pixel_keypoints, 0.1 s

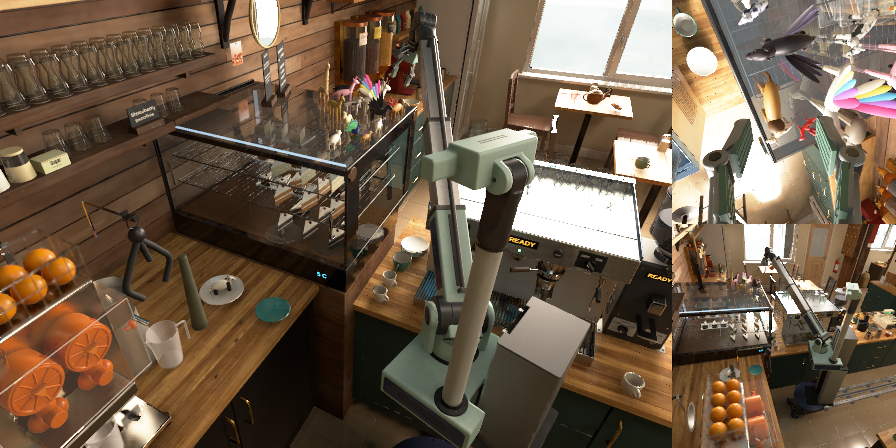R 258 -584 1697, -27 65 71, -71 -63 31, 57. Base. Camera 1204, 0 -83 -56

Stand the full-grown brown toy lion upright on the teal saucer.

R577253528572301527559285526
